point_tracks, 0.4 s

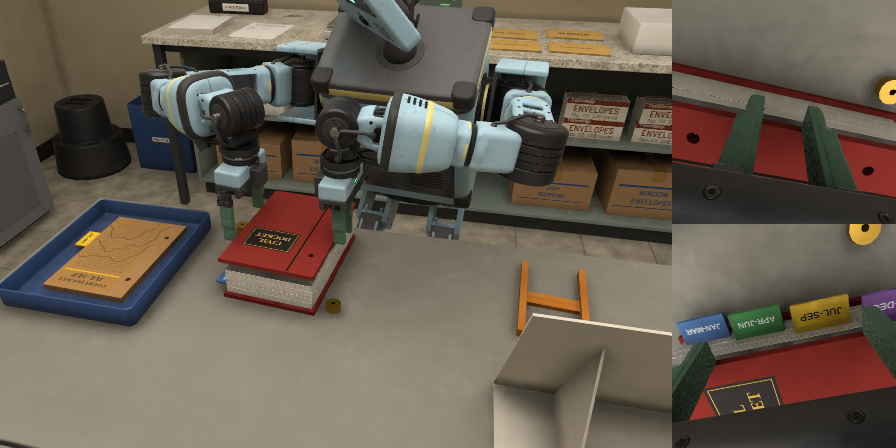R -172 -14 1035, -3 84 55, 31 -51 80, 110. L 13 14 994, 3 85 53, -30 51 -80, 29. Base. Camera 632, -1 -85 -53
0: (239.4, 158.2, 0.970)
1: (227.5, 234.0, 0.983)
2: (257.9, 199.3, 1.087)
10: (340.3, 170.7, 0.930)
11: (338.1, 237.8, 0.974)
12: (346.0, 223.5, 1.014)
base: (0.000, 0.000, 0.000)

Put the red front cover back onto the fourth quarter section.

0: (243.2, 164.8, 0.977)
1: (233.2, 240.4, 0.989)
2: (262.6, 205.3, 1.094)
10: (338.5, 176.5, 0.939)
11: (334.5, 242.4, 0.983)
12: (342.4, 228.1, 1.023)
